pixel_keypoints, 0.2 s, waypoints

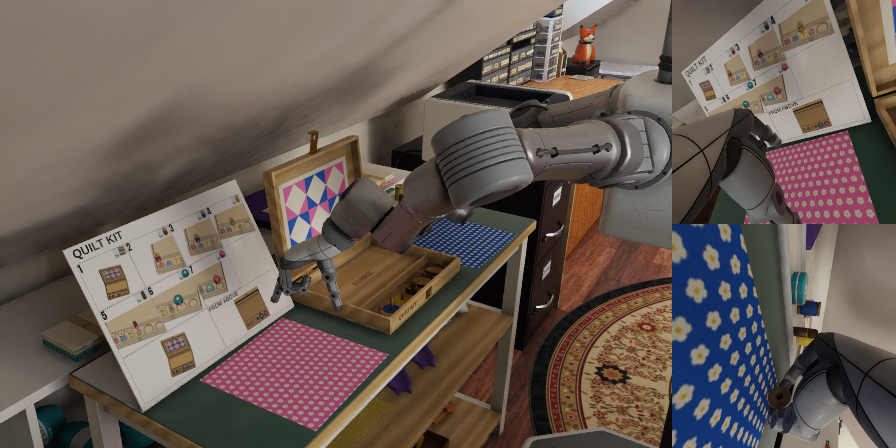R 291 -32 1875, 60 30 74, -68 -30 67, 13, tips 15 29 134, 17 70 135, 7 47 78, -11 43 69. L -56 140 1230, 0 92 40, 99 6 -14, 73, tips 9 10 133, 17 -111 135, 7 -47 81, -11 -43 72. Base. Camera 738, 0 -92 -40

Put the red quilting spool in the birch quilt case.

R580441491604464494599461489t500507499i501494499m500500493r500501494 L468523500495614500443607500t500500500i500498500m500500500r500500501 B500500500
